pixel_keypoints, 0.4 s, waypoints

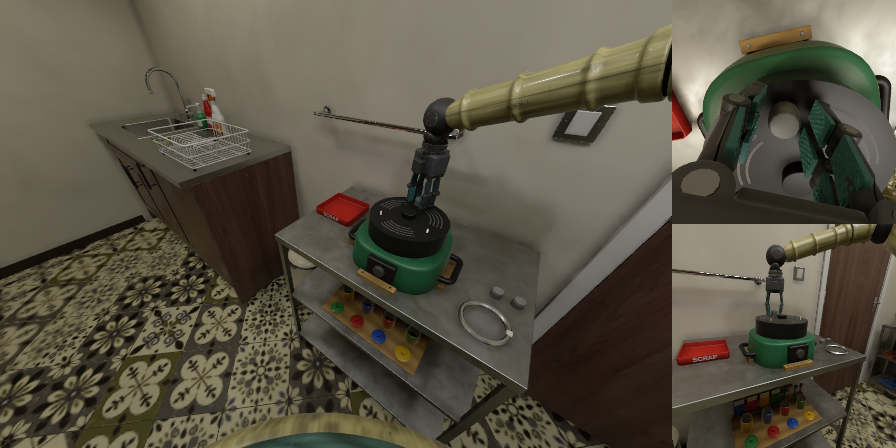R 261 -79 692, -1 80 60, 39 55 -74, 44. Camera 529, 0 -80 -60

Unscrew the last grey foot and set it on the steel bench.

R593404499585454498580467501
